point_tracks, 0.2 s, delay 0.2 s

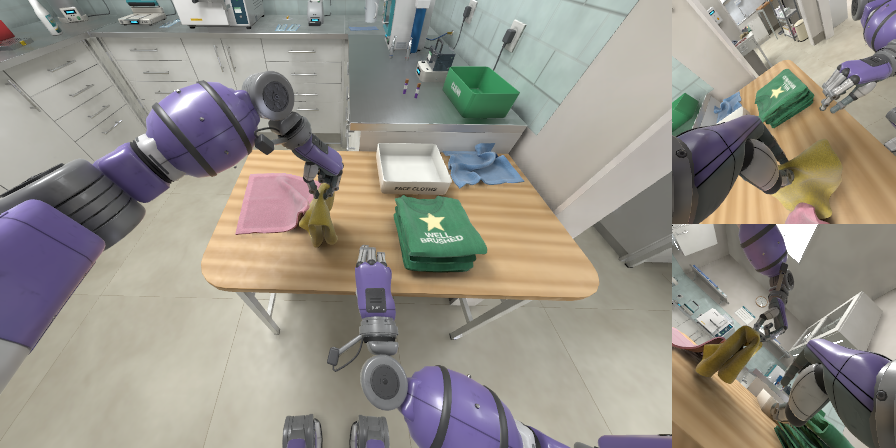R 67 77 495, 10 -36 93, -10 -93 -35, 16, tips 15 25 124, 15 69 125, 6 44 74, -10 40 66. L -34 -69 519, -14 62 77, -99 -5 -14, 0, tips 15 -38 123, 16 -57 124, 6 -45 62, -11 -43 55. Base. Head 0 52. Camera 1309, 0 -62 -78
0: (366.7, 292.9, 0.384)
1: (365.6, 264.8, 0.501)
2: (364.7, 250.4, 0.489)
3: (0.015, 0.025, 0.124)
4: (0.015, 0.069, 0.125)
5: (0.006, 0.044, 0.074)
6: (-0.010, 0.040, 0.066)
10: (325.9, 147.8, 0.427)
11: (315.9, 193.1, 0.518)
12: (324.5, 193.6, 0.521)
13: (0.015, -0.038, 0.123)
14: (0.016, -0.057, 0.124)
15: (0.006, -0.045, 0.062)
16: (-0.011, -0.043, 0.055)
base: (0.000, 0.000, 0.000)
head: (-0.002, 0.902)

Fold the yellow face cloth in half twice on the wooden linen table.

0: (354.5, 295.1, 0.394)
1: (363.6, 264.5, 0.507)
2: (363.0, 250.6, 0.492)
4: (0.015, 0.068, 0.125)
5: (0.006, 0.044, 0.075)
10: (321.8, 144.9, 0.421)
11: (314.5, 191.2, 0.514)
12: (323.2, 191.5, 0.516)
13: (0.016, -0.045, 0.120)
14: (0.018, -0.048, 0.121)
15: (0.006, -0.045, 0.063)
